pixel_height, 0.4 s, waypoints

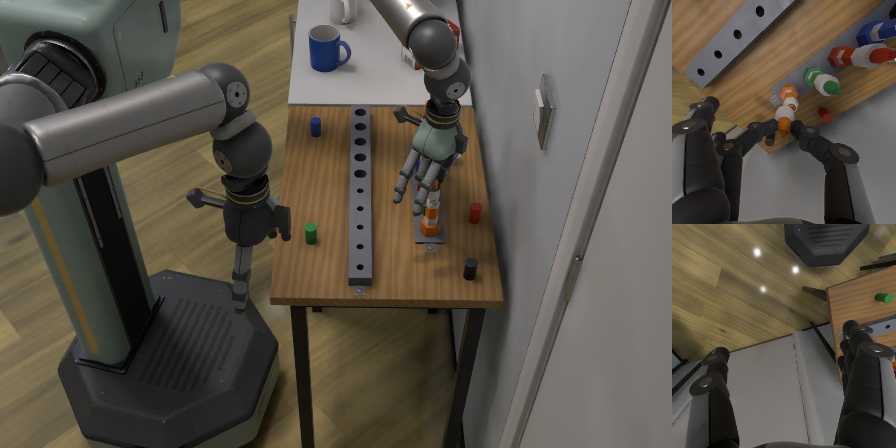R -126 895 764, 0 100 0, 25 0 97, 126, tips 0 -75 145, 23 74 147, 0 74 147, -23 74 147. L 176 1000 1058, -1 100 0, 67 0 74, 11, tips 0 15 144, 23 -79 145, 0 -13 146, -23 -79 145. Base. Camera 1156, -1 73 69, 100 1 0

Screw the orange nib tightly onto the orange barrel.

R256264261500500500500 L436176156500468500489t500490496i500500500m500516493r500500500 B500500500
